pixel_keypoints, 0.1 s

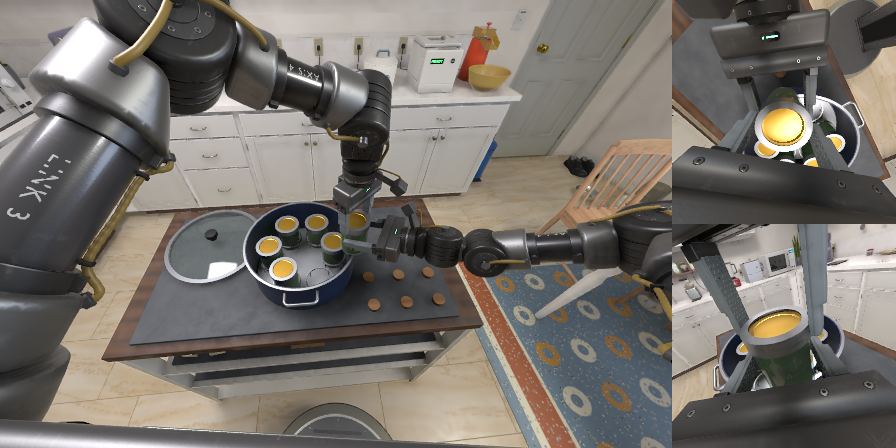R 47 20 621, -90 -14 41, 39 -68 62, 69. L 47 -10 587, 0 68 74, -68 54 -49, 72. Camera 684, 0 -68 -73

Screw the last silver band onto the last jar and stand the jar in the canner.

R566511519514526500520493495 L522432501502498526534487478
